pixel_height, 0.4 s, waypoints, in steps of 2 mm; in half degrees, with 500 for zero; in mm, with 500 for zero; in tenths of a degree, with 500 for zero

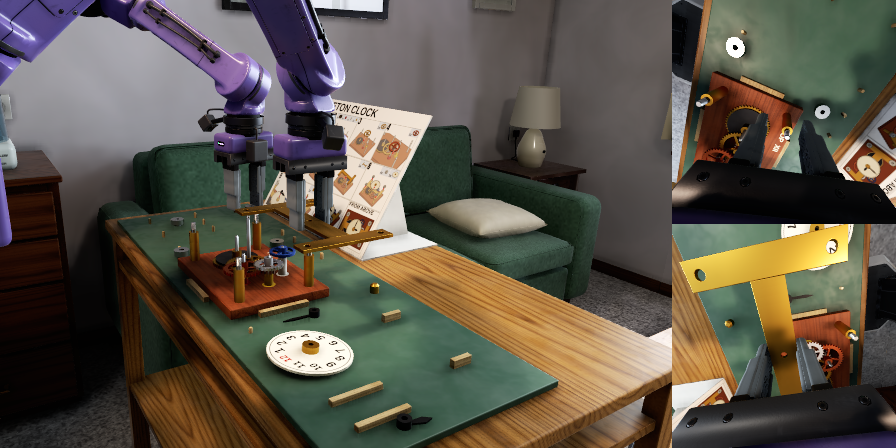R -32 241 794, 1 100 -1, -84 0 -54, 32. L -156 269 986, 0 100 0, 69 0 72, 40. Base. Camera 1179, 1 30 95, 100 -3 0

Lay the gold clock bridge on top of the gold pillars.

R247204468500500500468 L248198436501482500500 B500500500
